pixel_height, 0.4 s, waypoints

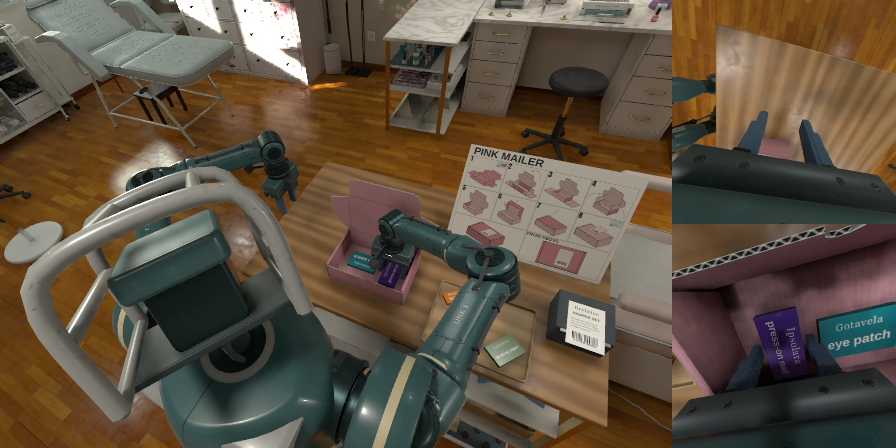R 76 881 583, 0 100 -1, -89 0 46, 60. L -217 716 731, 0 100 1, 45 -1 89, 45. Base. Camera 897, -8 74 66, 99 10 0

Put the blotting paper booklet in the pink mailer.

R394256091499501500500 B500500500
